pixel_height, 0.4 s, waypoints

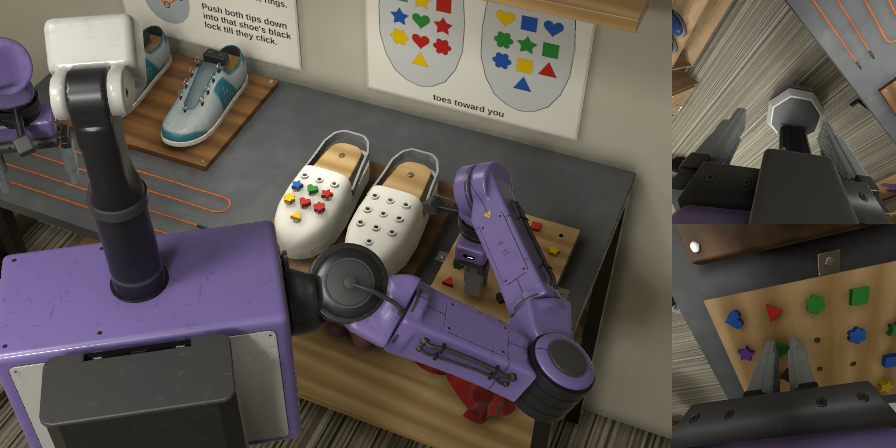R 179 1243 1122, 0 100 0, 44 0 90, 16. L -498 1016 1160, 0 100 0, 99 0 15, 94. Base. Camera 1263, -3 70 71, 100 4 0

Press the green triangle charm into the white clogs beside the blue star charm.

R455239094500500500484 L039177246 B500500500
